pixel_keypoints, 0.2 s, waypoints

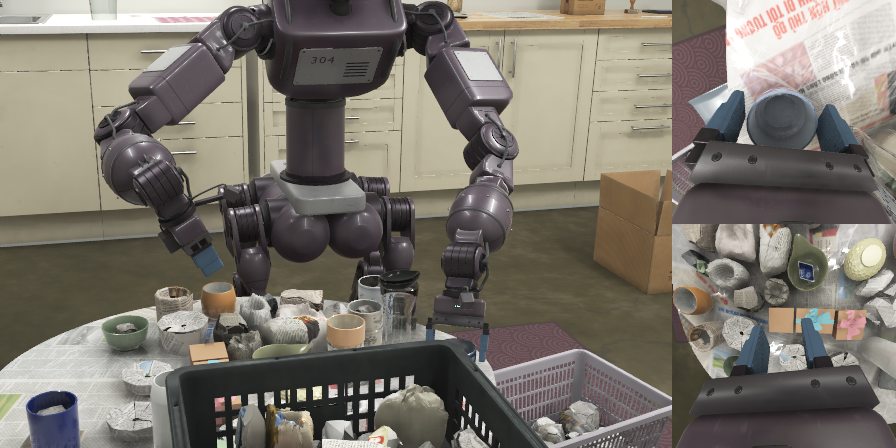R -234 69 1528, 42 79 45, 41 28 -87, 41. L 227 244 1589, -10 99 -13, -97 -7 22, 88. Camera 769, 1 -95 -31

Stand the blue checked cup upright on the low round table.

R339476500 L623595500
